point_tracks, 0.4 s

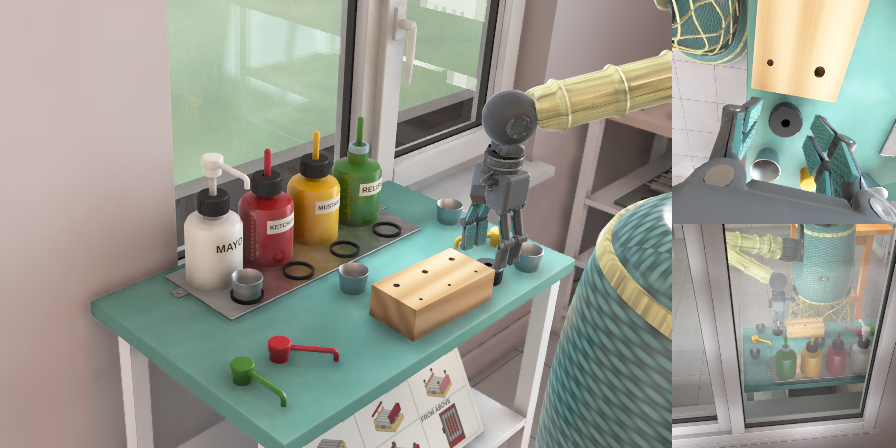R 258 40 1438, -5 89 46, -59 -40 70, 65. Camera 751, 5 -89 -46
0: (499.2, 181.7, 1.382)
1: (507.8, 257.7, 1.408)
2: (471.6, 236.5, 1.468)

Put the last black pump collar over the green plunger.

0: (497.0, 198.3, 1.405)
1: (505.5, 272.8, 1.430)
2: (470.0, 251.3, 1.490)
